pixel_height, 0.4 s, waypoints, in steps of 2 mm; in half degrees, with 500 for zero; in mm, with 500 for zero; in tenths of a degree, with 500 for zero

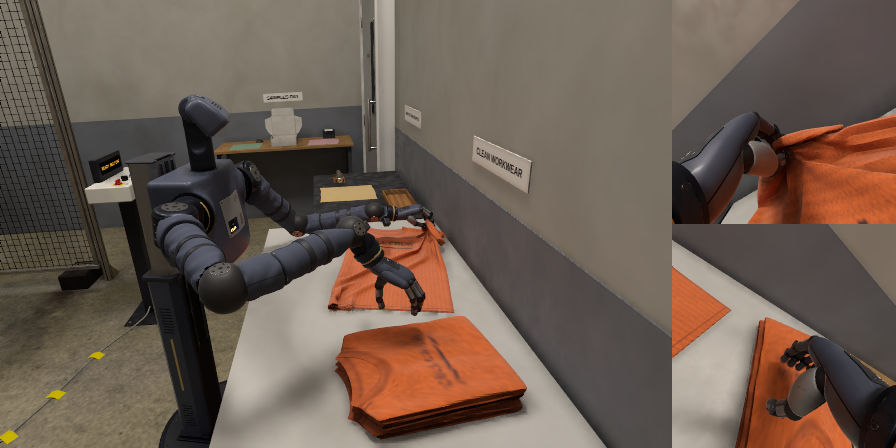R 121 553 877, 0 100 0, 99 0 -16, 60, tips 15 9 124, 21 84 125, 4 84 125, -12 85 122, -28 87 109. L 329 610 1520, 69 72 4, -72 69 -4, 0, tips 15 -45 123, 20 -62 127, 4 -58 126, -13 -52 122, -28 -54 110. Base. Camera 1499, -2 36 93, 100 5 0

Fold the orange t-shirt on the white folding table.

R395304474500500500501t500500500i500500500m500500500r500500500l501500501 L426223450499500500500t504476488i501521492m501509496r500500500l500499500 B500500500
